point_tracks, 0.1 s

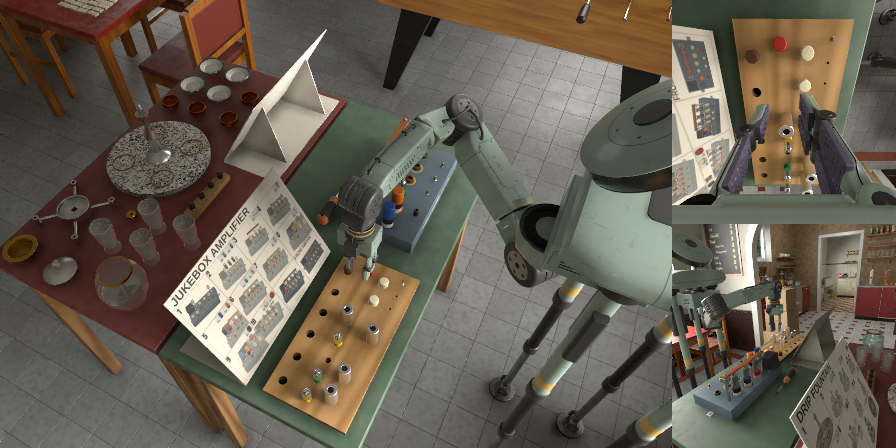R 54 96 1237, 3 60 80, 89 35 -30, 34. Base. Camera 1189, -2 -61 -79
0: (358.9, 234.1, 1.142)
1: (347.9, 259.9, 1.245)
2: (368.9, 268.8, 1.229)
base: (0.000, 0.000, 0.000)

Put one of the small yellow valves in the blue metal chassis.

0: (347.2, 267.9, 1.134)
1: (336.8, 291.5, 1.237)
2: (357.8, 300.8, 1.221)
